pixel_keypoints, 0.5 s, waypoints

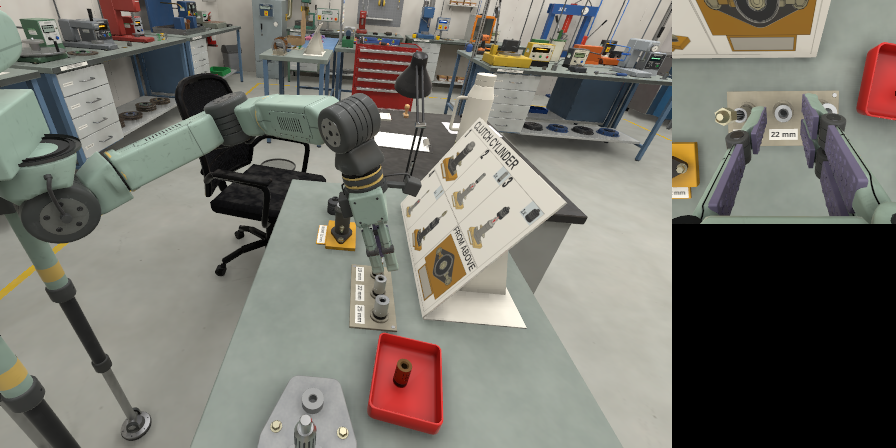R 86 56 616, 27 82 50, -8 54 -84, 33. Camera 485, 6 -83 -55

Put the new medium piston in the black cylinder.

R528499549541563543543591546
